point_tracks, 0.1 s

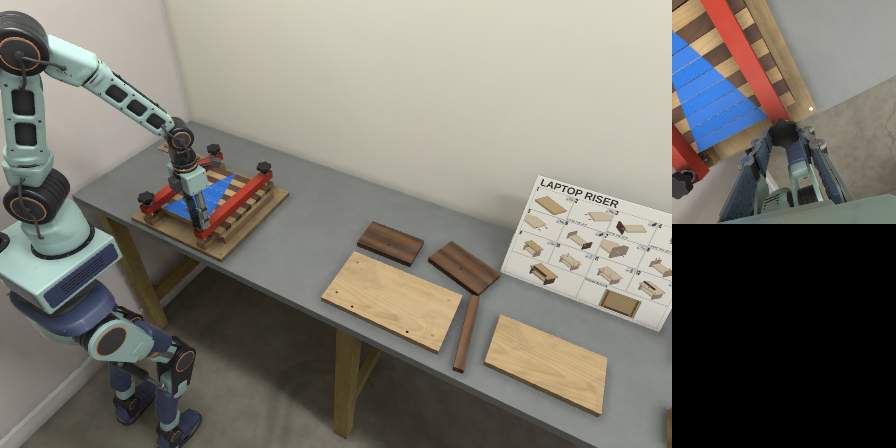R -399 -18 1272, -2 73 68, 74 47 -48, 42. Base. Camera 991, 2 -73 -68
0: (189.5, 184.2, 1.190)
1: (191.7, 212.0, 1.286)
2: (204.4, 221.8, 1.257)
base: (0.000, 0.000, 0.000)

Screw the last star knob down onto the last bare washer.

0: (189.9, 184.0, 1.190)
1: (197.7, 211.0, 1.290)
2: (199.6, 222.5, 1.254)
